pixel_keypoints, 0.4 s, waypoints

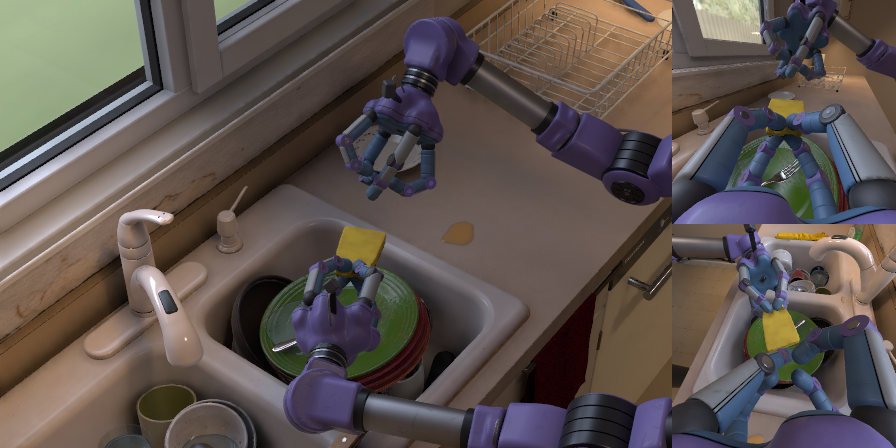R 63 -52 1824, -38 92 -11, -38 -4 92, 1, tips 0 7 175, 26 1 144, 0 28 146, -25 1 144. L 24 77 1774, 19 -65 74, 68 -46 -58, 11, tips 0 17 173, 13 3 172, -1 -13 172, -14 -1 172. Camera 1362, -3 -75 -66

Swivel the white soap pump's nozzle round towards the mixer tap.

R565351500542451497533451503t500492504i508499488m500506486r491499489 L500651500518566502510575498t500481488i473497479m501527480r527501480
